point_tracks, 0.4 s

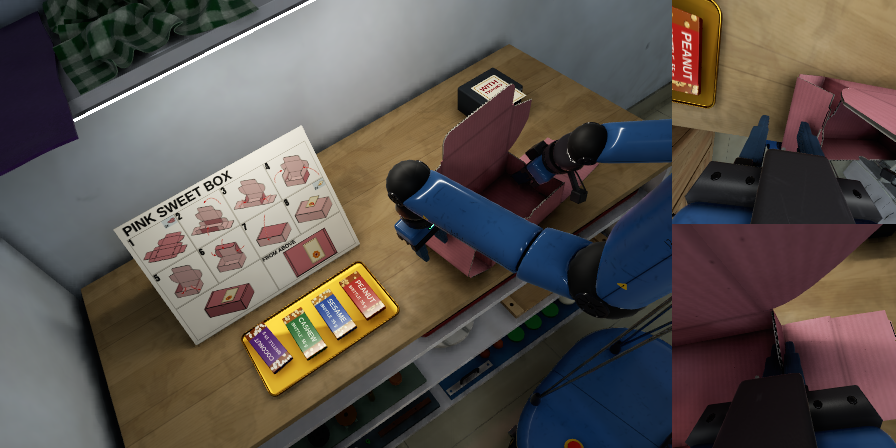R 427 -111 1139, -20 17 96, 76 -59 26, 7. L 190 42 986, 32 48 81, 71 -69 13, 42. Base. Camera 927, -19 -59 -78
0: (553.5, 159.2, 1.023)
1: (516.9, 178.0, 1.136)
2: (524.6, 171.4, 1.143)
10: (419.6, 213.9, 0.888)
11: (441.2, 233.2, 0.990)
12: (419.7, 254.9, 0.982)
base: (0.000, 0.000, 0.000)

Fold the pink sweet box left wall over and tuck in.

0: (554.3, 162.0, 1.030)
1: (518.8, 179.4, 1.143)
2: (524.6, 174.4, 1.149)
10: (440.9, 189.3, 0.891)
11: (459.5, 213.3, 0.996)
12: (428.7, 240.8, 0.975)
